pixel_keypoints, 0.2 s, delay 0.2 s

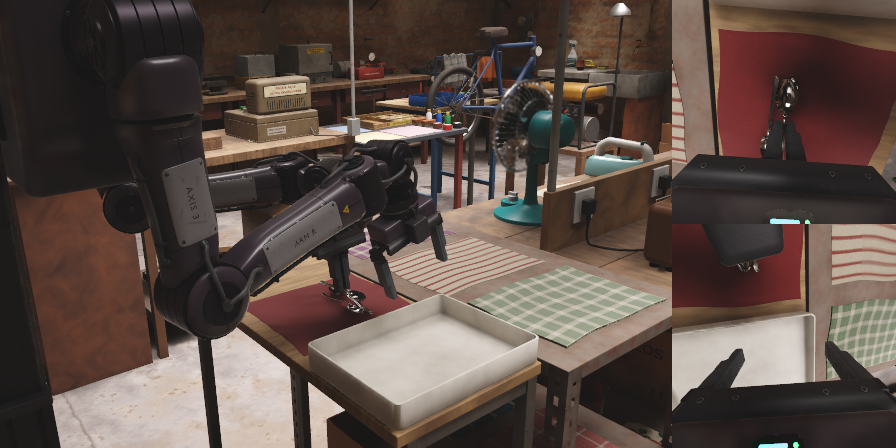R 135 80 1064, 28 84 46, 76 -49 44, 110. L 11 115 1211, 14 94 31, -79 29 -53, 5. Base. Camera 526, -3 -95 -30

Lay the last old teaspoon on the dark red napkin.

R562479500 L499507502501597502510593500 B500500500
